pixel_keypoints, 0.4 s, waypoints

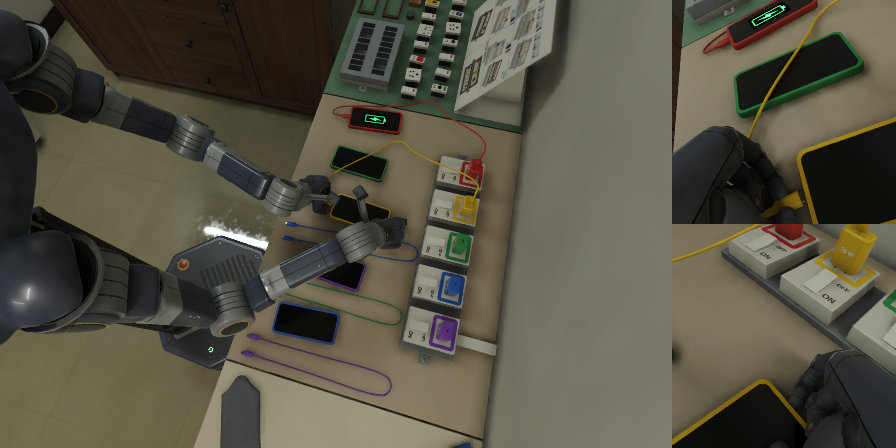R 115 1 980, -17 -5 98, 98 -11 17, 18, tips 19 26 104, 16 74 107, 6 45 63, -10 43 56, -22 42 51. L -26 -52 1011, 25 49 83, -21 87 -45, 0, tips 19 -35 106, 19 -56 108, 7 -45 63, -10 -43 56, -22 -42 51. Base. Camera 920, -4 -36 -93

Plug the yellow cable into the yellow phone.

R554503512534500511545499510t498499502i501493499m500500500r500500500l501500501 L478432499490478497493464500t501504500i500497500m500500500r500500500l500500500 B500500500
